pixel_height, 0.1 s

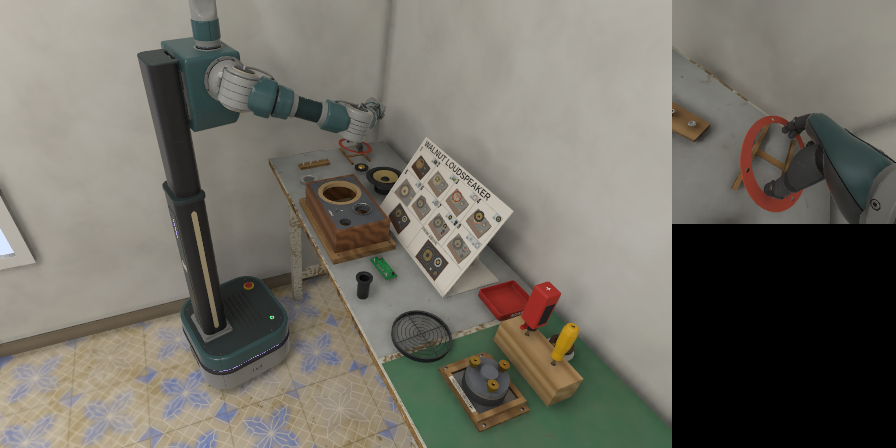R 107 844 1597, 0 100 0, -36 0 93, 83, tips 14 1 126, 24 99 126, 6 98 126, -10 41 66, -21 39 59. Base. Camera 898, 2 62 79, 100 -3 0

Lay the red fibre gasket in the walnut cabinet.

R354136099500500500513t502470490i501507498m499524494r500500500l500500500 B500500500
